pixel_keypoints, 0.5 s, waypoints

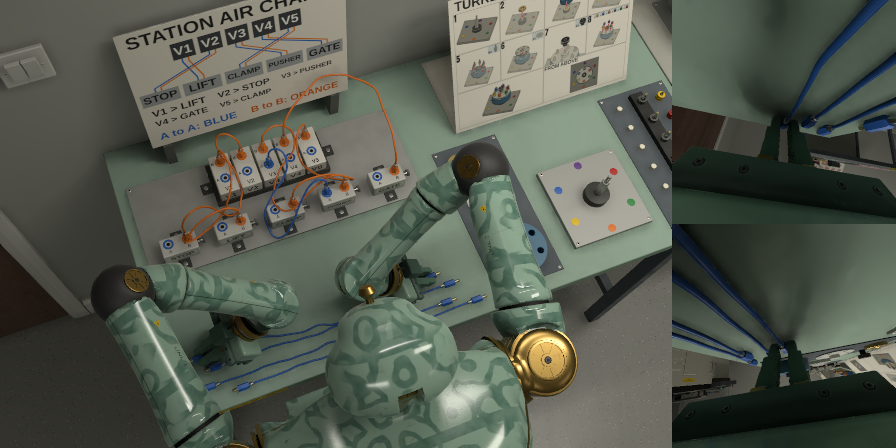R 179 104 1534, 66 4 75, -35 -86 36, 12. L -249 246 1458, -69 52 50, 38 85 -35, 12. Base. Camera 1461, 3 -39 -92

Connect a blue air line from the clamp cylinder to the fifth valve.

R544480459558522474558507472 L400576453394630482387618478
